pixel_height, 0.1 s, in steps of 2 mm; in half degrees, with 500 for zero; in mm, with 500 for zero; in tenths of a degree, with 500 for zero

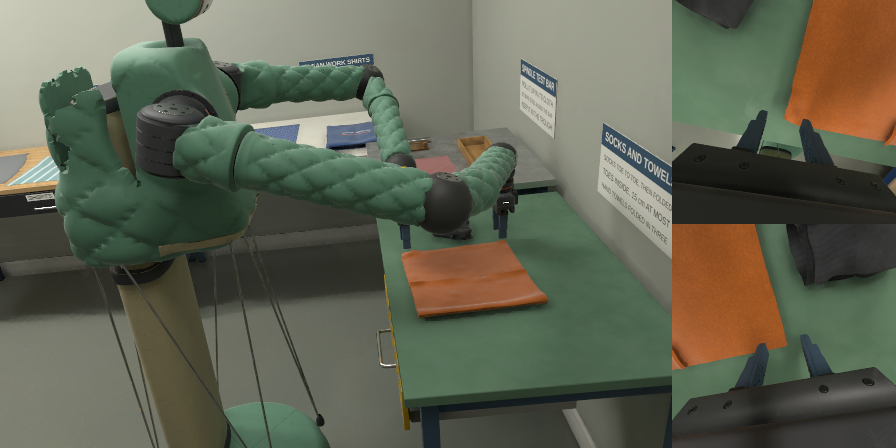R 373 752 1451, 0 100 0, -3 0 100, 46. L 109 751 1444, 0 100 0, 2 0 -100, 46. Base. Camera 1617, -5 43 90, 99 11 0

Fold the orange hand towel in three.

R499230430500500500500 L405241430500500500500 B500500500
